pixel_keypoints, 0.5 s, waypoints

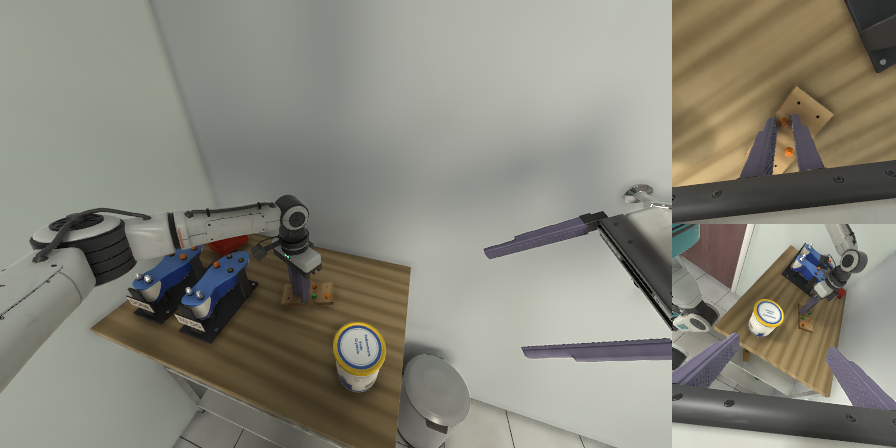R 250 102 324, -74 37 57, 3 -82 58, 128. L -95 190 627, 0 83 56, -73 -38 57, 23. Base. Camera 535, 0 -83 -55

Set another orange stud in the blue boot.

R799574500 L460556502460599496468608509 B500500500
